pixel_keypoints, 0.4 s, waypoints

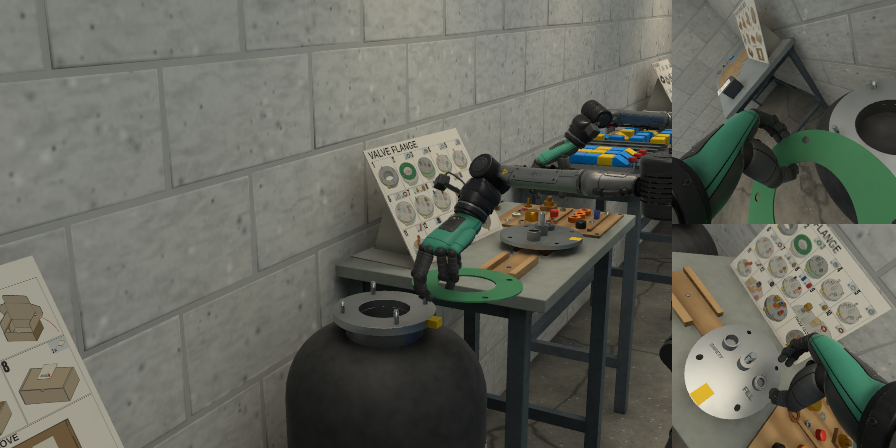R 536 -78 1987, 3 97 26, -98 -2 19, 43, tips 15 18 124, 24 76 126, 7 77 125, -10 40 66, -21 39 60. L 178 114 1383, -1 97 23, 79 -13 60, 41, tips 15 -19 124, 24 -75 125, 6 -75 125, -10 -43 56, -22 -42 51. Base. Camera 567, -3 -97 -26

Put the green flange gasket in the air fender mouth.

R713382500725452500696452500t500500500i500500500m500500500r500500500l500500500 L539519550547608548528617556t502478495i499511498m500510497r500500500l500500500 B500500500
